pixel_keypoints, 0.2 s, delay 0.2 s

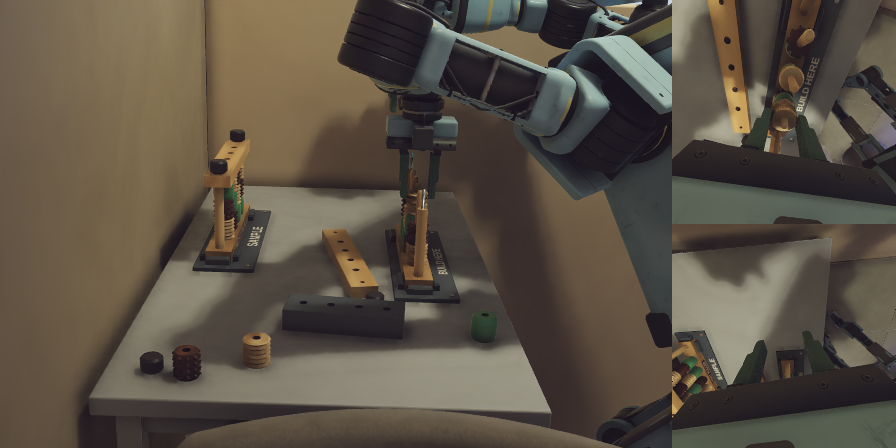R 145 -238 1646, -3 95 31, 99 -1 14, 50. L 135 -56 1347, -3 95 31, 100 3 0, 35. Base. Camera 504, 3 -95 -31

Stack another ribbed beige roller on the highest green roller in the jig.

R574233500 L584341500600449500561446500 B500500500
